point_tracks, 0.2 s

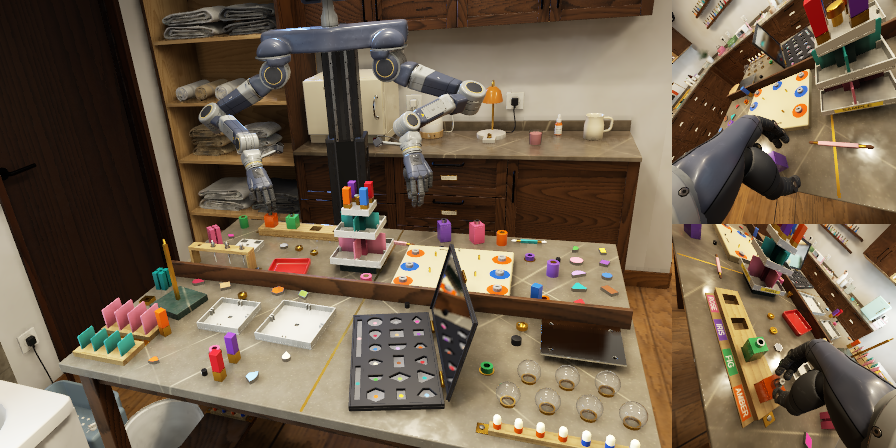R -227 -57 1807, 13 92 36, 34 30 -89, 18, tips 14 31 124, 24 63 125, 6 64 125, -10 41 58, -22 40 52. L 241 -78 1657, 7 91 40, -17 -38 91, 51, tips 15 -14 124, 24 -80 125, 7 -80 125, -10 -40 66, -21 -39 59. Base. Camera 752, -9 -91 -40
0: (261.8, 172.5, 1.764)
1: (267.0, 204.8, 1.824)
2: (269.5, 207.9, 1.790)
3: (0.014, 0.031, 0.124)
4: (0.024, 0.063, 0.125)
5: (0.006, 0.064, 0.125)
6: (-0.010, 0.041, 0.058)
7: (-0.022, 0.040, 0.052)
10: (412.1, 160.7, 1.609)
11: (409.2, 194.0, 1.689)
12: (416.1, 201.8, 1.624)
13: (0.015, -0.014, 0.124)
14: (0.024, -0.080, 0.125)
15: (0.007, -0.080, 0.125)
16: (-0.010, -0.040, 0.066)
17: (-0.021, -0.039, 0.059)
base: (0.000, 0.000, 0.000)

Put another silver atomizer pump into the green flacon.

0: (261.6, 171.7, 1.763)
1: (266.8, 204.0, 1.824)
2: (269.5, 207.3, 1.788)
3: (0.015, 0.029, 0.124)
4: (0.024, 0.066, 0.125)
5: (0.006, 0.064, 0.126)
6: (-0.010, 0.040, 0.062)
7: (-0.021, 0.039, 0.056)
